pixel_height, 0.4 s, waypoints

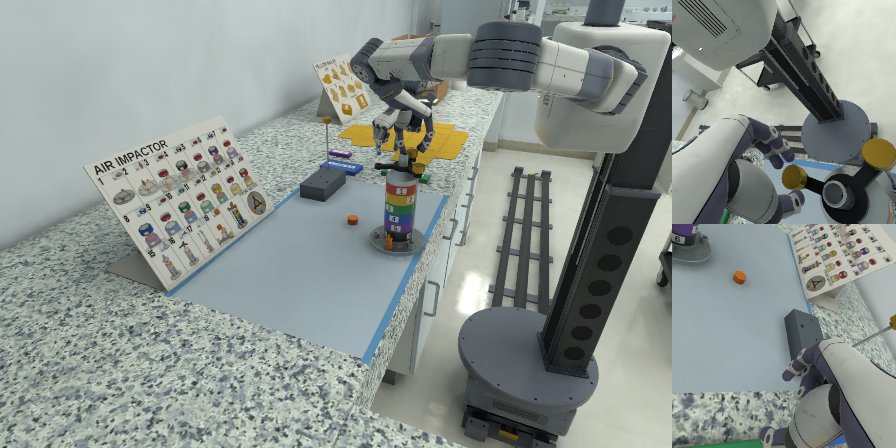R 165 454 1292, 0 100 0, -82 0 -57, 37, tips 15 11 125, 15 82 125, 6 44 74, -10 40 66, -21 39 60. L 181 330 954, 0 100 0, -97 0 -25, 31, tips 15 -24 124, 24 -70 125, 6 -70 125, -9 -39 64, -22 -39 59. Base. Camera 567, 0 49 87, 100 0 0

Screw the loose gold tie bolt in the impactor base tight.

R387148114500500500499t500500500i500500500m500500500r500500500l499500500 L411149230500504500483t500490499i500507500m500507500r499499502l500500501 B500500500
